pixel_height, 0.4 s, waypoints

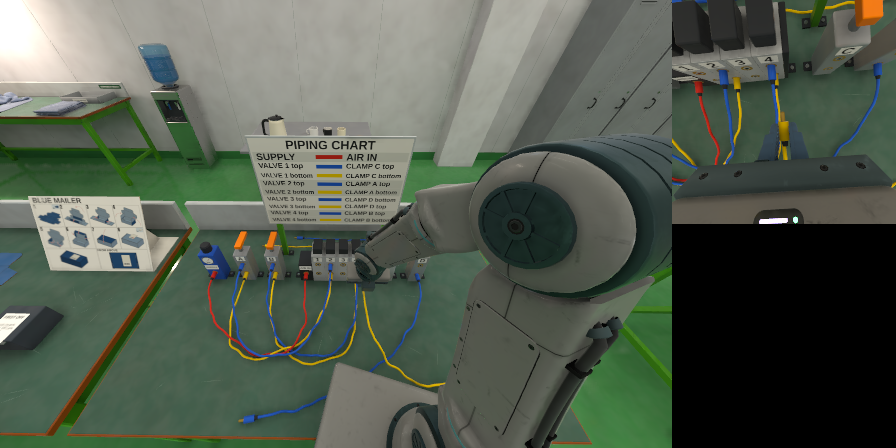R 84 600 375, 0 96 28, 100 1 -2, 13. Base. Camera 764, 0 68 73, 100 0 0

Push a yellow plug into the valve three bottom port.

R343280120510499500487 B500500500
